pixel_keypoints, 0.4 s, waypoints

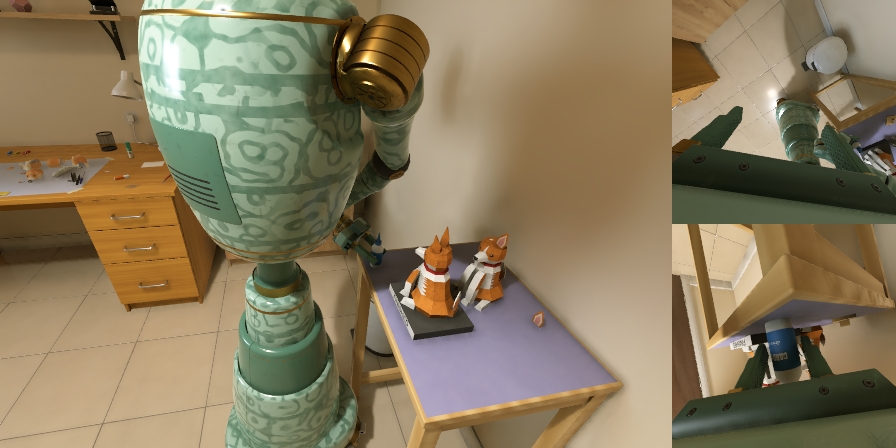R 123 93 933, 73 65 -20, 57 -42 71, 46. L -80 -401 1098, -3 85 53, 81 32 -48, 110. Base. Camera 606, 3 -85 -53

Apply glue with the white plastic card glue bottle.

R510506500536552503544538497 L476270500 B500500500
